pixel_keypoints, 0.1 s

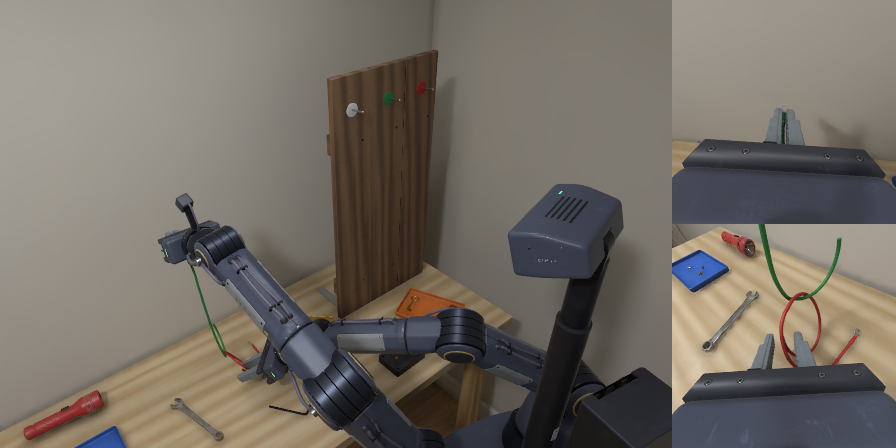R -217 352 1217, -79 45 42, 13 -54 83, 28. L -340 26 1063, -62 -8 78, 76 -34 56, 5. Base. Camera 1760, -4 -84 -54

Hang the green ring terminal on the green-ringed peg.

R445691501406729501411706501 L361527500343515498334520502 B500500500
